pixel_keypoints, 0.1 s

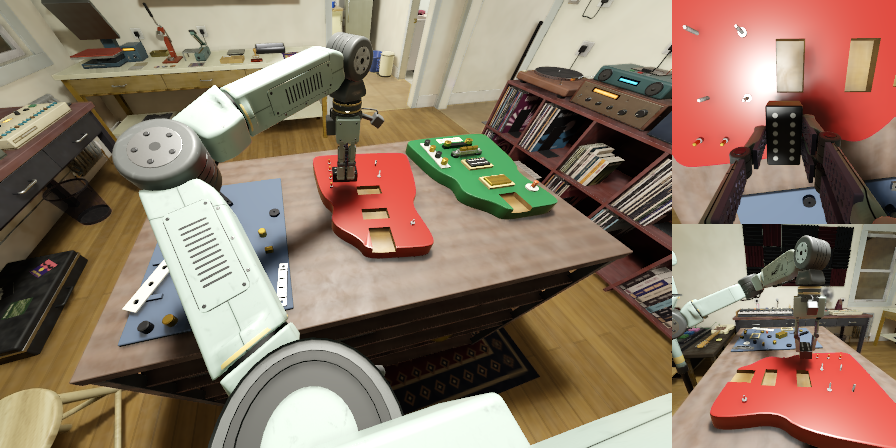R 24 -152 607, 0 67 75, 6 74 -67, 36. Base. Head -14 48. Camera 466, 0 -67 -74

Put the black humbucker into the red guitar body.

R529349499525412479526418519 E500500
